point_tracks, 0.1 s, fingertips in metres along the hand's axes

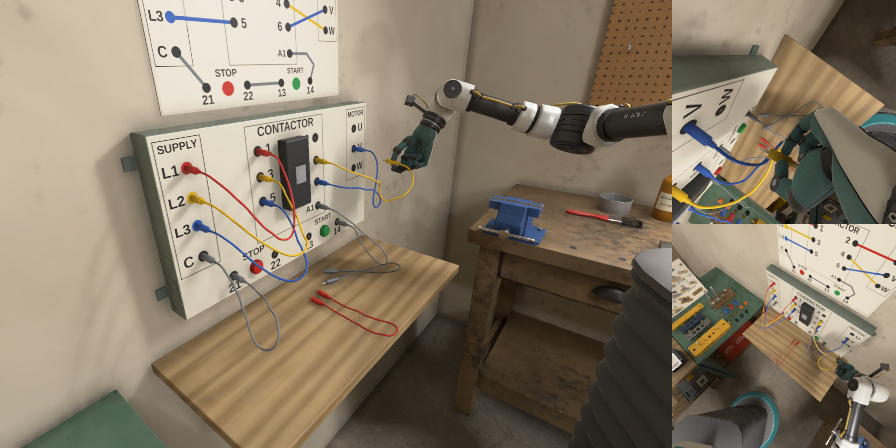R 151 -160 970, -73 53 -43, 8 70 71, 1, tips 18 35 107, 19 57 108, 7 45 62, -10 43 56, -22 42 51. Base. Camera 549, -2 -91 -41
0: (419.7, 143.9, 1.022)
1: (391.5, 159.9, 0.963)
2: (391.3, 166.4, 0.978)
3 thumb: (0.018, 0.035, 0.107)
4 index: (0.019, 0.057, 0.108)
5 middle: (0.007, 0.045, 0.062)
6 ring: (-0.010, 0.043, 0.056)
7 little: (-0.022, 0.042, 0.051)
base: (0.000, 0.000, 0.000)

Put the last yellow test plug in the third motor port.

0: (416.1, 153.7, 1.023)
1: (383.1, 167.2, 0.974)
2: (383.4, 173.4, 0.987)
3 thumb: (0.019, 0.051, 0.098)
4 index: (0.022, 0.042, 0.098)
5 middle: (0.007, 0.044, 0.063)
6 ring: (-0.010, 0.044, 0.055)
